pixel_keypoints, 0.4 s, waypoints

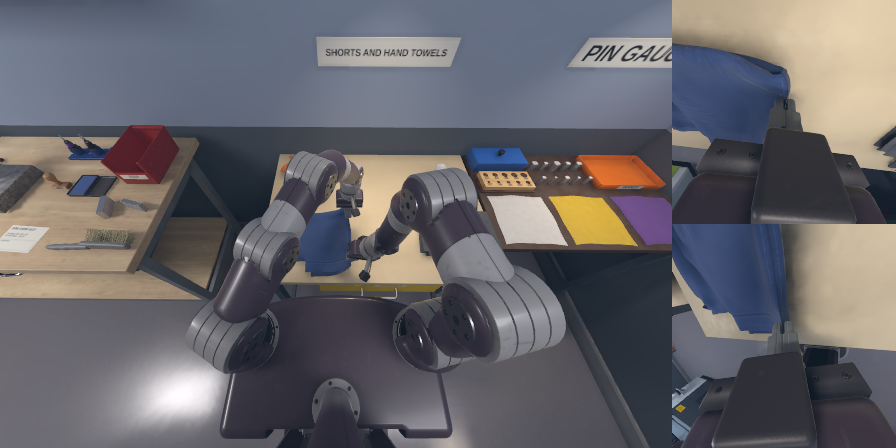R 52 117 797, -38 33 87, 92 19 33, 4. L 49 -41 891, 0 52 85, 100 -1 0, 4. Base. Head 0 58. Camera 1626, 0 -53 -85

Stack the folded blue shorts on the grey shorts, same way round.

R529536500512547502515548497 L512455500515483500506483500 B500488500
